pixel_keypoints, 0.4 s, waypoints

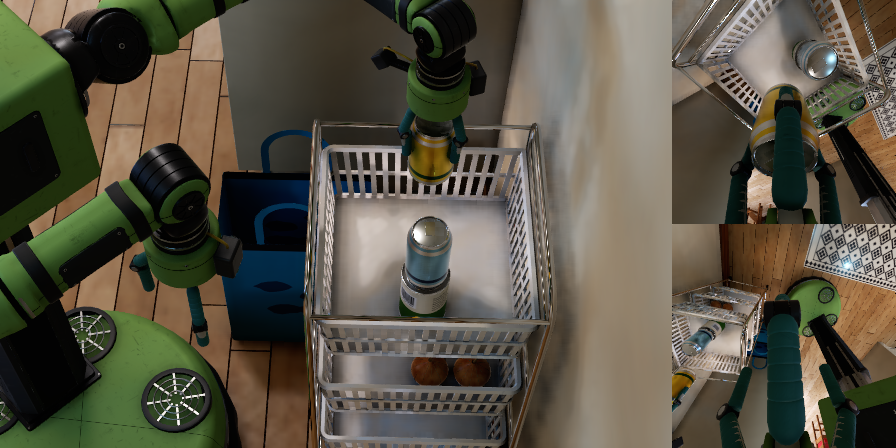R -164 89 1311, 1 56 83, -73 57 -38, 102. L 137 -116 1585, 1 56 83, -20 81 -55, 65. Camera 2240, -1 -56 -83

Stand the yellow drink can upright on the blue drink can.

R346526500398565500318657500 L602325484591440486601377483
